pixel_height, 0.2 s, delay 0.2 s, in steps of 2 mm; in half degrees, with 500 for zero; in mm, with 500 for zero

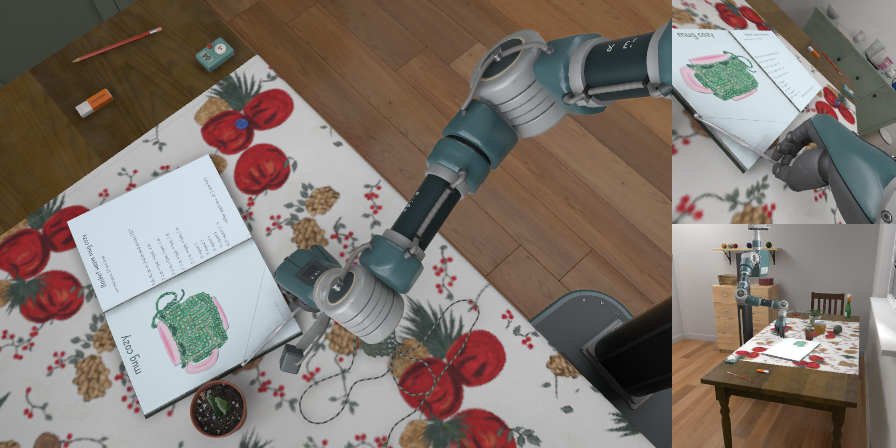R -81 889 249, -1 100 -1, -71 0 71, 0, tips 15 38 124, 24 53 126, 6 54 125, -10 42 58, -22 41 52. Camera 1669, -4 92 38, 100 4 0

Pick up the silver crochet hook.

R334277391500506500499t501509497i499496499m500496498r500499500l500500500
